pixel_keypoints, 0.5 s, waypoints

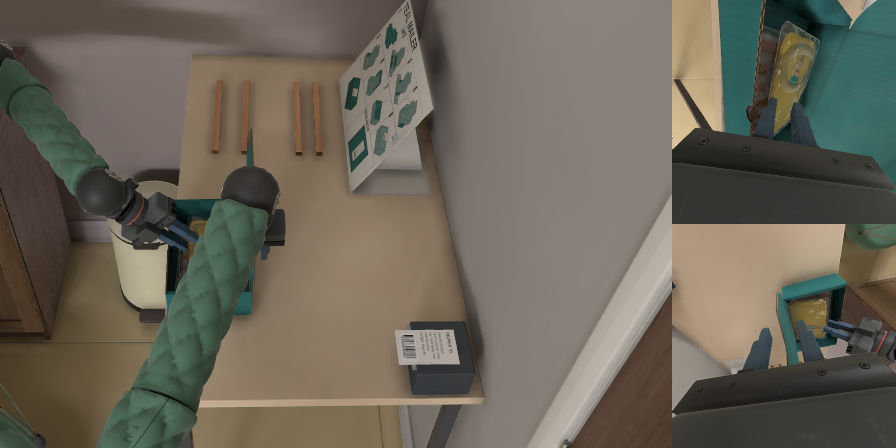R -149 50 1374, -10 45 89, -99 2 -12, 36. L -300 33 1595, 66 44 61, 75 -50 -44, 21. Camera 2097, 8 -67 -74

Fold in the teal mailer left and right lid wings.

R416496502431542502399543501 L343464493380517509340527499
